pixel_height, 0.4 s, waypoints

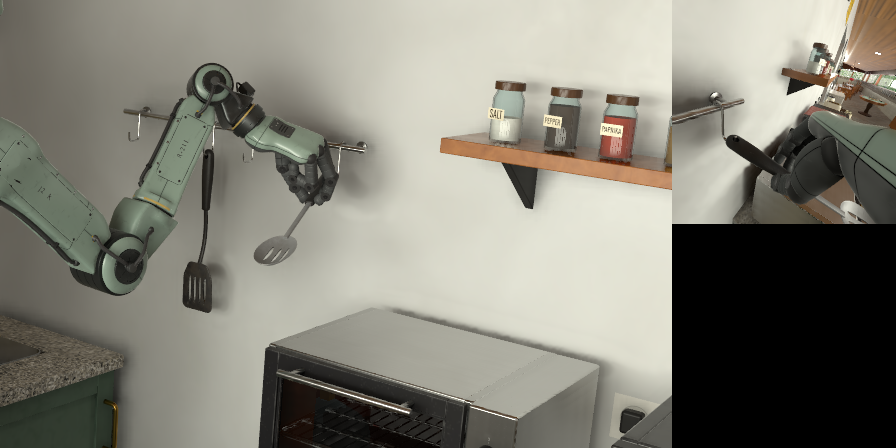R -13 344 1948, 31 89 33, 91 -17 -38, 14, tips 19 37 149, 30 70 150, 8 69 149, -14 52 68. Camera 551, 2 20 98, 100 -8 0

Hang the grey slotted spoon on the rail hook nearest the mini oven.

R310212166549516482486t503528490i498485495m499488494r500500500
